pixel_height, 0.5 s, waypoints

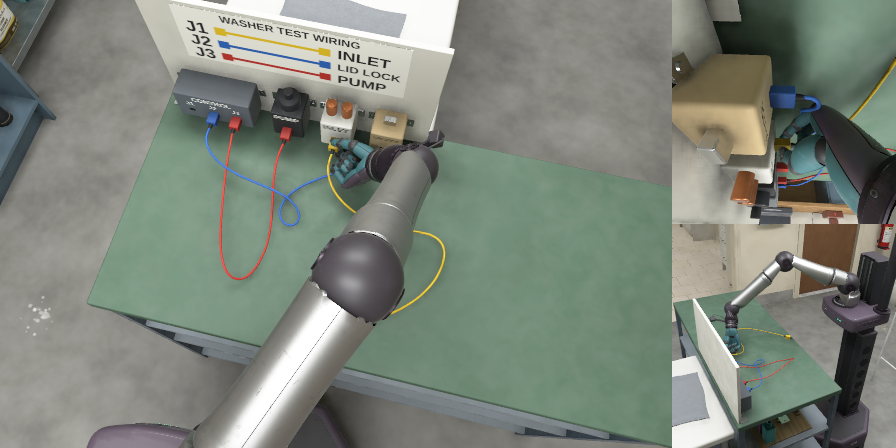R 3 930 522, -66 19 73, -1 96 -26, 0, tips 9 42 121, 15 64 126, 7 45 63, -10 43 56, -22 42 51. Base. Camera 987, 0 94 35, 100 0 0

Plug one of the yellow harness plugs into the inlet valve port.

R337140057499501502500t509529485i508457478m500500501r500500500l500500500 B500500500
